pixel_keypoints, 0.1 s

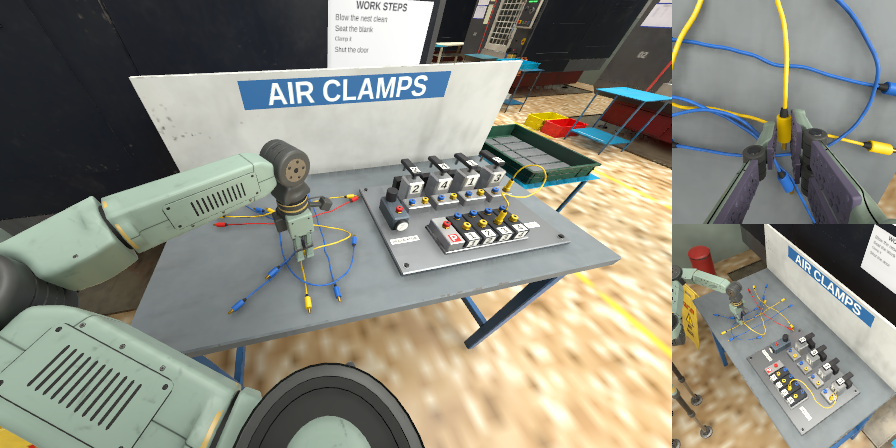R -85 67 573, 3 71 70, 43 62 -65, 13. Base. Head -4 44. Camera 494, 0 -72 -69

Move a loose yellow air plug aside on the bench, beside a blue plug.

R466495471469543466474549485 B500500500
